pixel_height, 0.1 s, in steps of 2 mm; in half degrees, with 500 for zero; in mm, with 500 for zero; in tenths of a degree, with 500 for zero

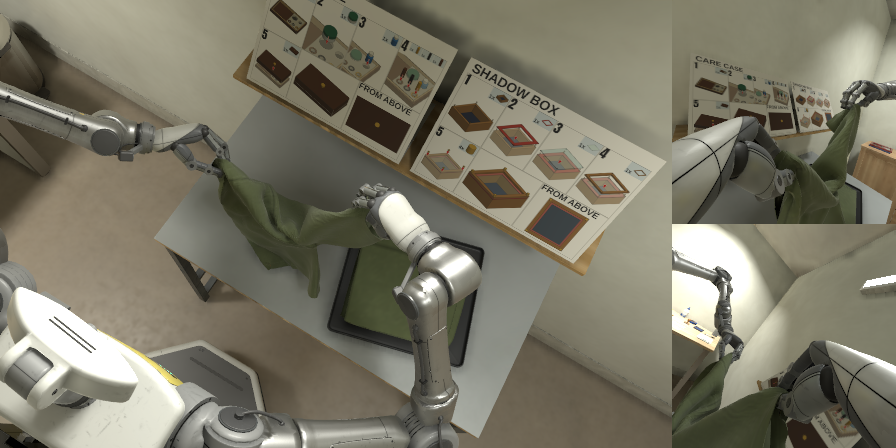R 130 1019 401, -37 79 49, -47 -61 63, 0, tips 18 47 133, 23 60 137, 6 58 135, -11 51 131. L -158 1124 516, 63 62 -46, -73 28 -62, 0, tips 18 -47 132, 18 -60 135, 7 -59 135, -11 -54 131. Base. Camera 2322, 7 94 34, 100 -8 0

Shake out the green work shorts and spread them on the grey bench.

R364217632498501498500t503527487i498478491m499492496r500500500 L213158620513505509500t502476489i503519492m499508496r500499500
